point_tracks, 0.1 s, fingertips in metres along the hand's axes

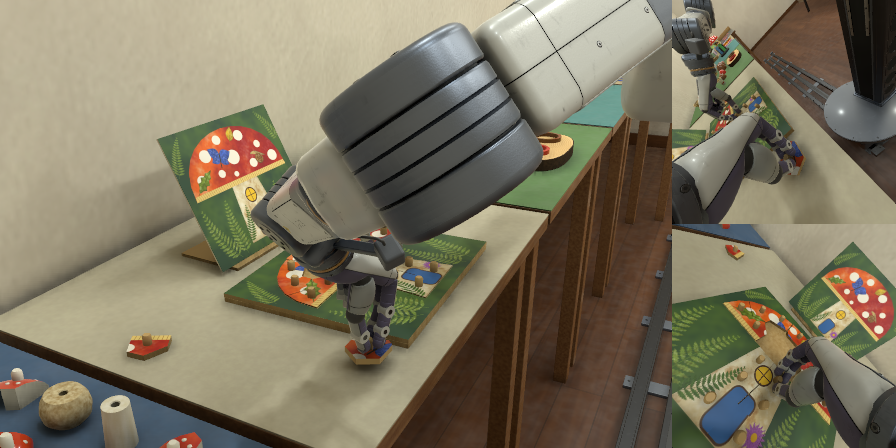R 75 44 1074, 1 93 36, -98 -5 17, 7, tips 15 34 125, 24 59 126, 7 53 126, -10 41 60, -22 40 55. L 41 137 830, 2 92 38, -62 32 -72, 4, tips 15 -34 125, 24 -51 126, 6 -55 125, -10 -41 61, -21 -40 56. Base. Camera 483, -2 -92 -38
0: (383.7, 177.7, 1.031)
1: (391.1, 251.4, 1.072)
2: (374.2, 250.4, 1.076)
3 thumb: (0.015, 0.034, 0.125)
4 index: (0.024, 0.059, 0.126)
5 middle: (0.007, 0.053, 0.126)
6 ring: (-0.010, 0.041, 0.060)
7 little: (-0.022, 0.040, 0.055)
10: (368.7, 245.9, 0.784)
11: (363.4, 340.2, 0.822)
12: (374.7, 331.7, 0.839)
13 thumb: (0.015, -0.034, 0.125)
14 index: (0.024, -0.051, 0.126)
15 middle: (0.006, -0.055, 0.125)
16 ring: (-0.010, -0.041, 0.061)
17 little: (-0.021, -0.040, 0.056)
base: (0.000, 0.000, 0.000)

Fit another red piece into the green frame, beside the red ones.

0: (383.8, 173.9, 1.028)
1: (397.6, 248.3, 1.068)
2: (367.7, 246.5, 1.076)
3 thumb: (0.015, 0.024, 0.125)
4 index: (0.024, 0.071, 0.125)
5 middle: (0.007, 0.069, 0.125)
6 ring: (-0.010, 0.041, 0.062)
7 little: (-0.022, 0.040, 0.057)
10: (358.9, 219.8, 0.801)
11: (358.0, 312.6, 0.841)
12: (364.9, 304.8, 0.857)
13 thumb: (0.015, -0.039, 0.123)
14 index: (0.023, -0.049, 0.125)
15 middle: (0.006, -0.052, 0.124)
16 ring: (-0.010, -0.040, 0.062)
17 little: (-0.021, -0.040, 0.055)
